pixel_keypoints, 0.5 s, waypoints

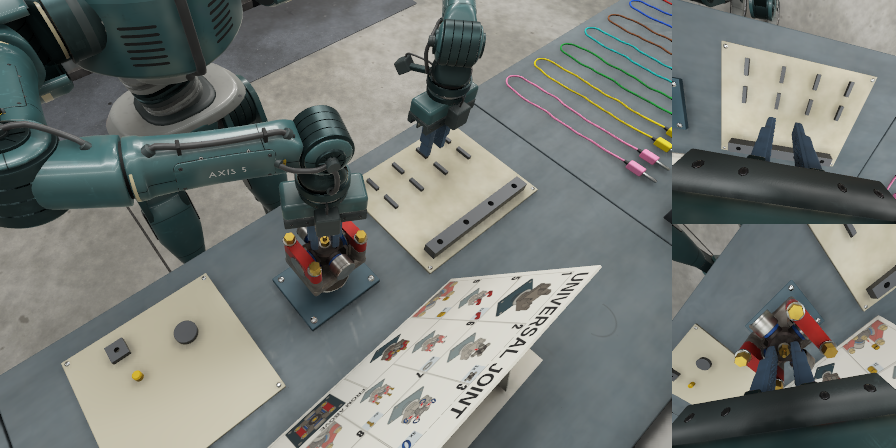R -17 23 675, -1 56 83, 99 -13 9, 20. L 177 -146 821, 0 55 83, 80 -50 33, 24. Base. Camera 716, 1 -55 -83

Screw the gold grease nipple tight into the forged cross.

R486447501478524500498517502 L608303501 B500500500
